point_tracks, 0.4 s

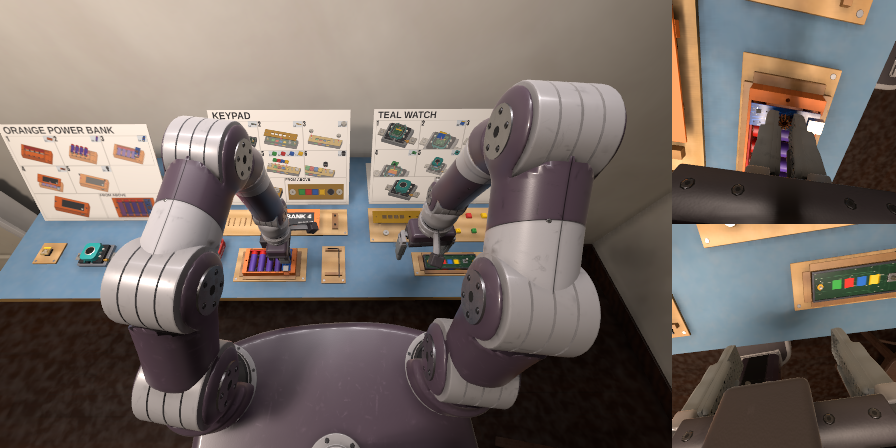R 210 71 734, 0 54 84, 100 -5 3, 94. L -144 93 825, 0 54 84, 0 84 -54, 13. Base. Camera 798, 0 -54 -84
0: (431.5, 225.7, 0.633)
1: (395.9, 252.2, 0.732)
2: (440.6, 249.9, 0.736)
10: (276.9, 234.4, 0.724)
11: (283.7, 260.9, 0.816)
12: (284.8, 250.4, 0.834)
base: (0.000, 0.000, 0.000)

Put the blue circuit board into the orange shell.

0: (431.4, 225.8, 0.633)
1: (395.9, 252.2, 0.732)
2: (440.6, 249.9, 0.736)
10: (281.3, 235.3, 0.727)
11: (284.3, 259.7, 0.823)
12: (285.0, 253.2, 0.834)
